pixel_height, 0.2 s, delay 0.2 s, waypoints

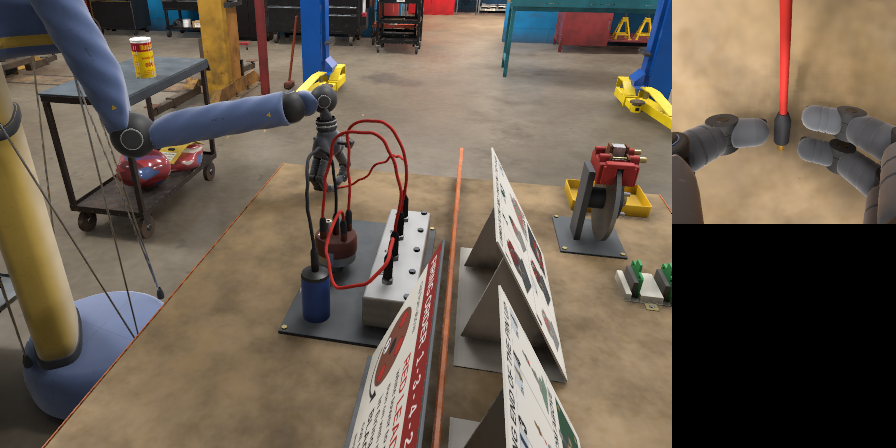R -14 670 1460, 9 99 -8, -60 -1 -80, 25, tips 0 -24 158, 15 24 159, -15 23 159. Base. Camera 686, 0 48 88, 100 1 0

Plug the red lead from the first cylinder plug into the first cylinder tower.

R332189008500500500504t500498501i500501501m500502502 B500500500
